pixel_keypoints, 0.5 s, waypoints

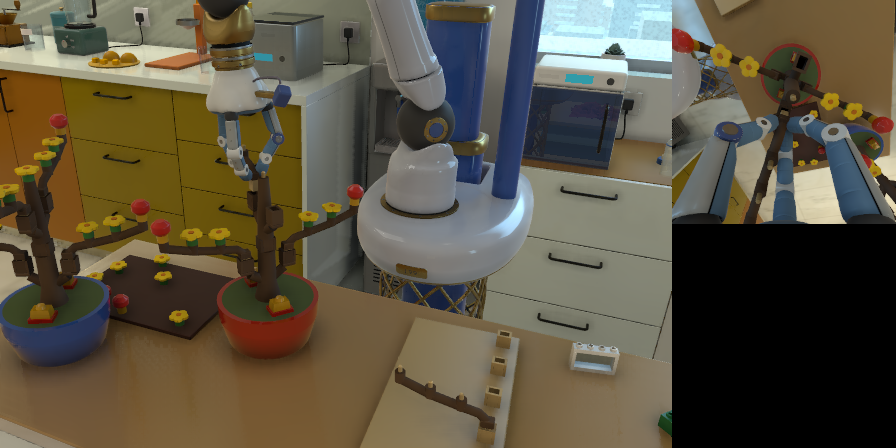R -128 -81 908, 8 92 39, -94 20 -27, 9, tips 0 -15 147, 10 7 145, -8 7 145. Base. Camera 585, 1 -91 -42

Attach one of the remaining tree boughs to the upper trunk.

R402315509420433507408436510t500520489i488482488m506491495 B500500500
